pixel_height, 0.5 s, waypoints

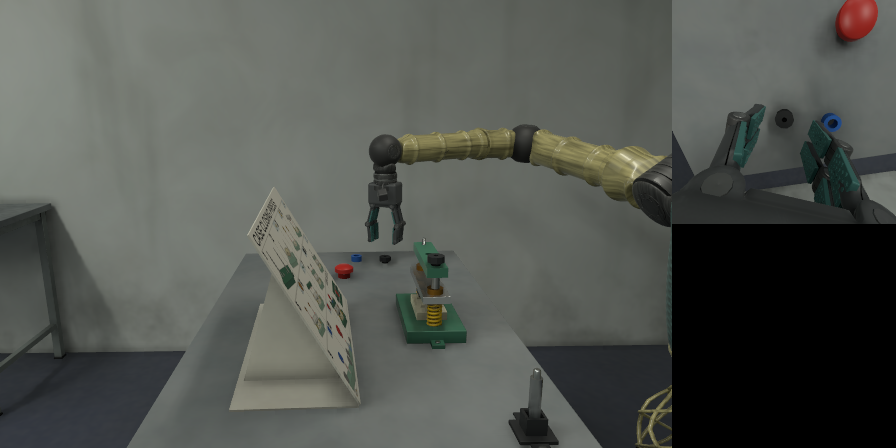R 129 362 1421, 0 100 -1, -89 1 46, 58. Camera 439, 0 22 97, 100 2 0

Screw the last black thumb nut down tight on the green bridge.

R384251030501499500500
